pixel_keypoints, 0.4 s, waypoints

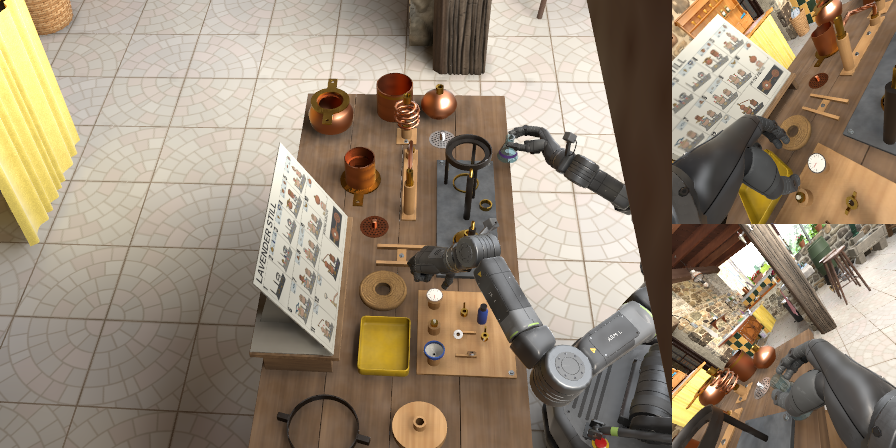R 491 -233 2219, -92 -5 39, 30 -73 62, 21, tips 15 29 124, 23 66 125, 6 64 125, -10 42 56, -22 42 51. L 226 127 1866, 3 64 77, 82 42 -38, 49, tips 15 -15 124, 24 -79 125, 7 -79 125, -10 -40 66, -22 -40 59. Base. Camera 1636, -5 -66 -75

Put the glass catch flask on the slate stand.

R720399486675412481675402477t501516495i499493498m500492497r500500500l501500501 L598532500608589500582570500t500500500i500500499m500500500r500500500l500500500 B500500500
